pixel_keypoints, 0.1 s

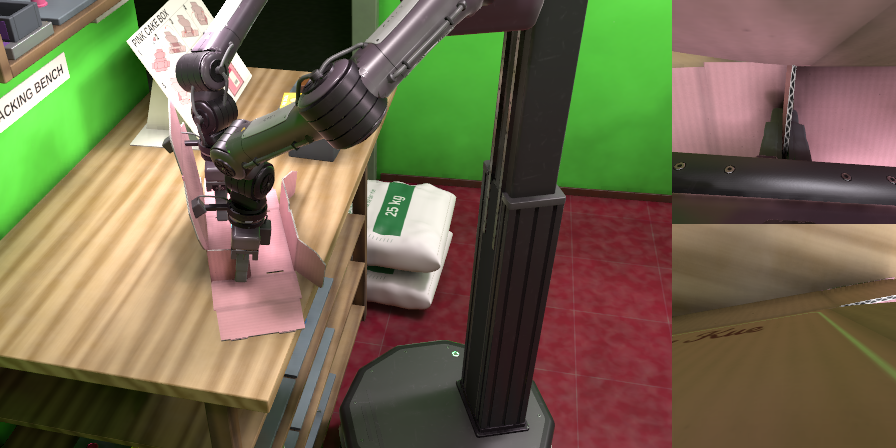R -224 -31 1495, -1 83 56, -10 -55 83, 36. L -173 90 1383, -14 82 56, -11 -57 81, 3. Base. Camera 1710, -2 -82 -57

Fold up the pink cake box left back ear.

R396383529395470528396462510 L410500503407575501407584505
